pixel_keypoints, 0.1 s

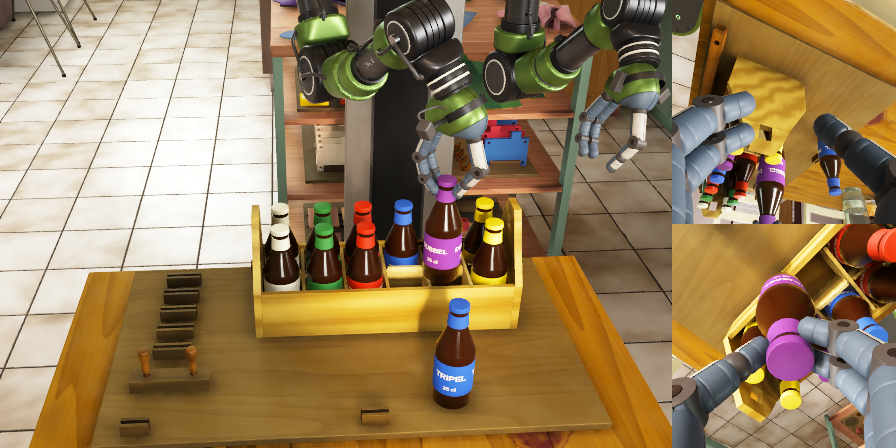R 165 -56 1216, -3 85 52, -81 -32 49, 17, tips 0 -16 144, 12 17 146, -12 18 146. L 421 -110 1317, -31 88 35, 41 46 -78, 39, tips 0 29 145, 12 -27 146, -12 -27 146. Base. Camera 1599, 0 -86 -51

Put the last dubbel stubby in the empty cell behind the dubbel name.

R628319522626432524613426518t500519492i500484494m500483494 L796290500774406501752386499t500500500i500500500m500500500 B500500500
